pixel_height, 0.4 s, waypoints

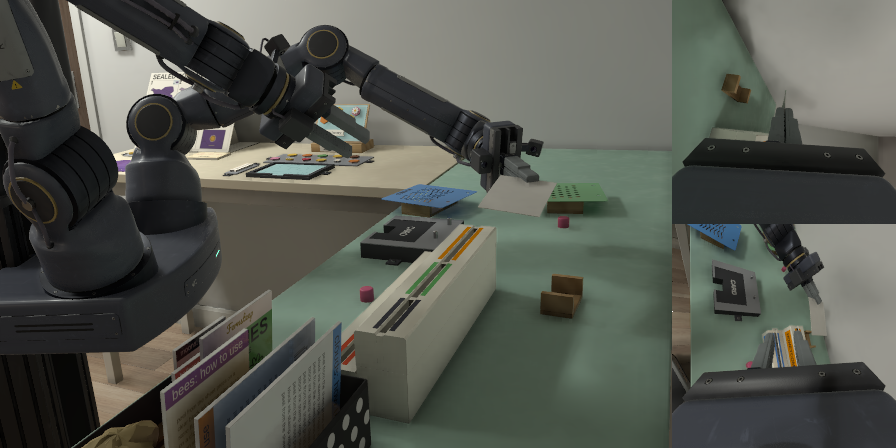R 12 158 919, 74 58 33, 67 -59 -45, 28. L 272 239 953, 21 16 -97, 3 -99 -16, 1. Base. Camera 390, -2 29 96, 100 7 0

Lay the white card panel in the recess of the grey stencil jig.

R387146209465526486500 L492163162499503513499 B500500500
